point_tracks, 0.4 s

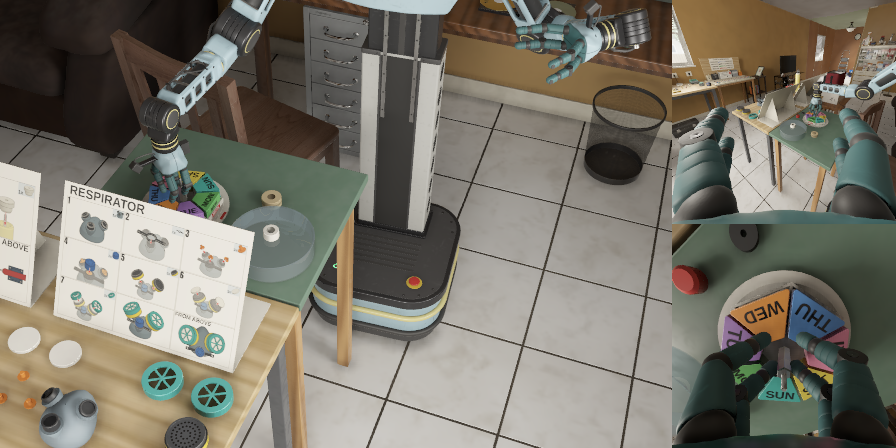R -377 -80 2017, 1 70 71, -60 -57 57, 25, tips 19 -21 131, 19 20 131, -19 13 133, -19 -13 133. L 408 -345 1754, -94 29 -18, -33 -66 68, 112, tips 19 66 131, 19 -66 131, -19 -66 131, -19 66 131. Base. Camera 1451, 0 -70 -71
0: (165.8, 149.4, 1.931)
1: (178.1, 193.8, 2.004)
2: (168.6, 183.4, 2.029)
3: (0.019, -0.021, 0.131)
4: (0.019, 0.020, 0.131)
5: (-0.019, 0.013, 0.133)
6: (-0.019, -0.013, 0.133)
10: (588.6, 38.5, 1.775)
11: (520.7, 36.6, 1.798)
12: (552.5, 70.6, 1.709)
13: (0.019, 0.066, 0.131)
14: (0.019, -0.066, 0.131)
15: (-0.019, -0.066, 0.131)
16: (-0.019, 0.066, 0.131)
base: (0.000, 0.000, 0.000)

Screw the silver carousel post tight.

0: (165.1, 147.4, 1.939)
1: (172.5, 193.0, 2.009)
2: (172.0, 180.1, 2.040)
5: (-0.019, 0.002, 0.129)
6: (-0.019, -0.002, 0.129)
10: (588.6, 38.5, 1.775)
11: (520.6, 36.6, 1.798)
12: (552.4, 70.6, 1.709)
